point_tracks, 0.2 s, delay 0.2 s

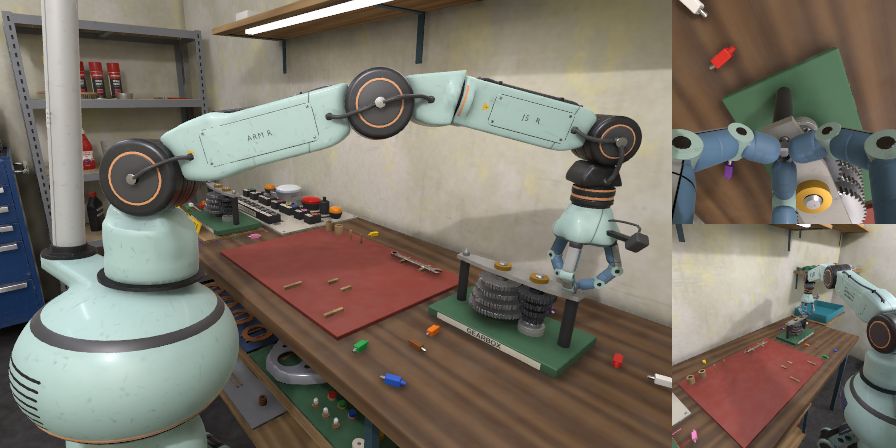R 408 110 694, 0 95 30, -96 -8 27, 8, tips 0 -12 131, 10 6 131, -10 6 131. Base. Camera 1246, 1 -95 -30
0: (586.2, 220.3, 0.658)
1: (582.3, 288.2, 0.690)
2: (564.2, 286.2, 0.698)
3: (0.000, -0.012, 0.131)
4: (0.010, 0.006, 0.131)
5: (-0.010, 0.006, 0.131)
base: (0.000, 0.000, 0.000)

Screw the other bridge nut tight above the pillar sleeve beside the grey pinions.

0: (585.5, 223.5, 0.660)
1: (579.3, 291.0, 0.692)
2: (566.1, 289.2, 0.699)
3: (0.000, -0.008, 0.129)
4: (0.003, 0.002, 0.126)
5: (-0.002, 0.002, 0.126)
